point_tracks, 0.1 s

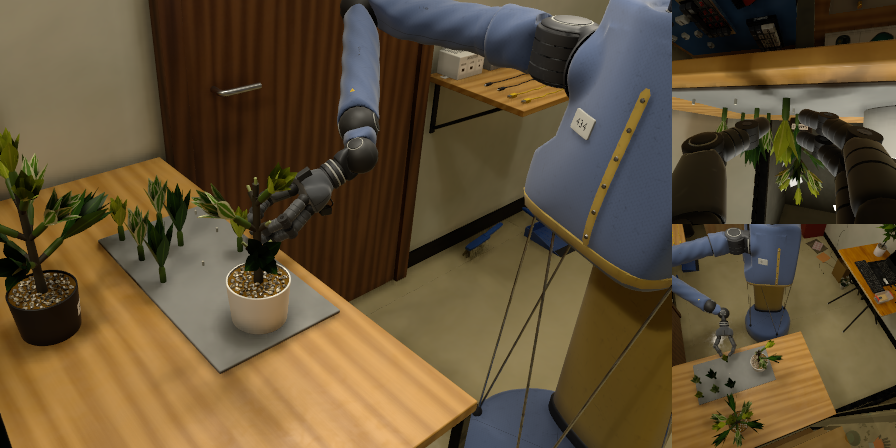R -163 3 1335, -82 57 -12, 44 49 -75, 34, tips 0 -29 177, 15 27 178, -15 27 178. Base. Camera 772, 4 -85 -53
0: (304.0, 192.2, 1.349)
1: (252.2, 218.3, 1.355)
2: (261.3, 231.0, 1.314)
3: (0.000, -0.029, 0.177)
4: (0.015, 0.027, 0.178)
5: (-0.015, 0.027, 0.178)
base: (0.000, 0.000, 0.000)

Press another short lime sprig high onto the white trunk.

0: (297.9, 196.3, 1.347)
1: (246.4, 222.9, 1.352)
2: (254.6, 234.6, 1.314)
3: (0.000, -0.025, 0.177)
4: (0.015, 0.024, 0.178)
5: (-0.015, 0.024, 0.178)
